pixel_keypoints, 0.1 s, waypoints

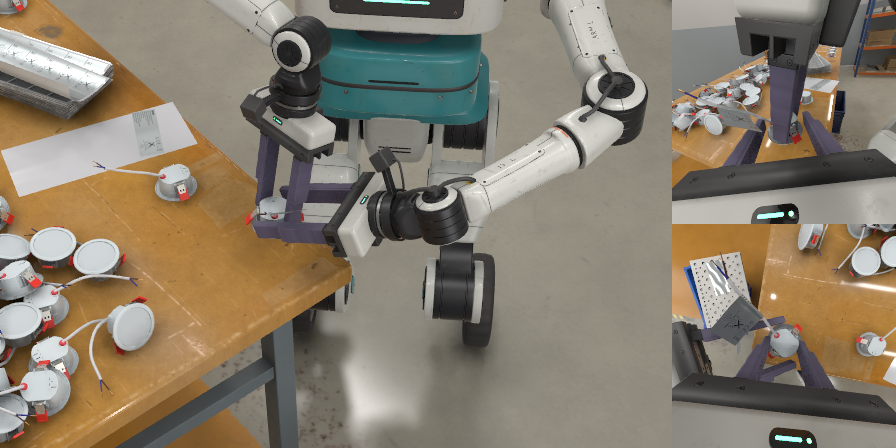R -82 -23 1550, -15 80 58, -68 -51 53, 50. L -83 -18 1547, -85 -3 53, 42 -63 65, 69. Camera 1166, -1 -72 -70

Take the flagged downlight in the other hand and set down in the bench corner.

R452368500456491501427458499 L513482498452459494430501504
